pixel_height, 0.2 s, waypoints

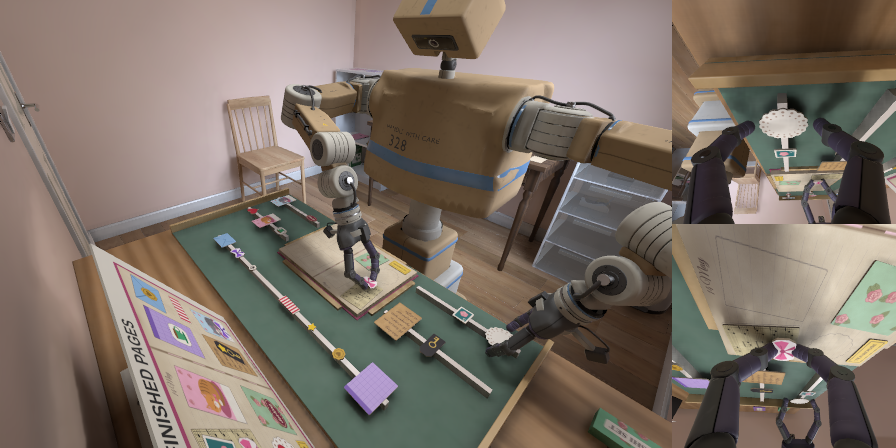R 81 480 540, 31 90 -29, 68 0 74, 15, tips 0 -15 146, 0 16 146. L 329 489 391, -28 90 32, -75 0 -66, 68, tips 0 43 146, 0 -42 147. Base. Camera 524, 1 52 85, 100 -2 0

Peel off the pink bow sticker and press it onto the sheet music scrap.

R366280044501501501486t500502500i500497499 L502337036500500500501t500500500i500500500 B501500499
